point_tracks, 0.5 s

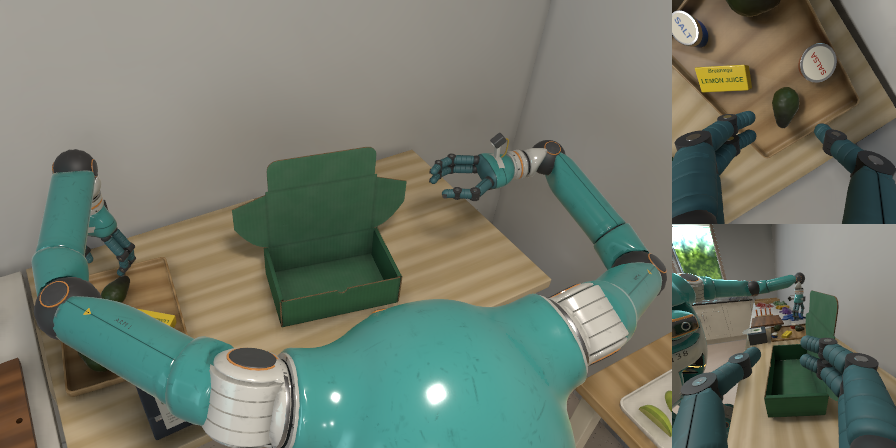R 214 -83 1227, -96 23 -17, -28 -64 71, 43, tips 0 -35 146, 12 26 147, -12 25 147. L -469 77 1246, -2 74 67, -96 -21 21, 65, tips 0 43 145, 12 -39 147, -12 -39 146. Base. Camera 1028, 3 -74 -67
0: (495.9, 168.5, 1.247)
1: (447.9, 191.0, 1.205)
2: (435.1, 172.3, 1.250)
3: (0.000, -0.035, 0.146)
4: (0.012, 0.026, 0.147)
5: (-0.012, 0.025, 0.147)
10: (90.5, 216.4, 1.165)
11: (87.2, 255.9, 1.254)
12: (123.7, 265.1, 1.237)
13: (0.000, 0.043, 0.145)
14: (0.012, -0.039, 0.147)
15: (-0.012, -0.039, 0.146)
base: (0.000, 0.000, 0.000)

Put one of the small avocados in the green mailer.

0: (495.9, 168.5, 1.248)
1: (445.6, 187.6, 1.213)
2: (437.3, 175.6, 1.242)
3: (0.000, -0.018, 0.142)
4: (0.012, 0.016, 0.144)
5: (-0.012, 0.015, 0.144)
10: (91.2, 220.5, 1.170)
11: (88.7, 259.5, 1.259)
12: (123.0, 268.5, 1.242)
13: (0.000, 0.039, 0.146)
14: (0.012, -0.038, 0.147)
15: (-0.012, -0.038, 0.146)
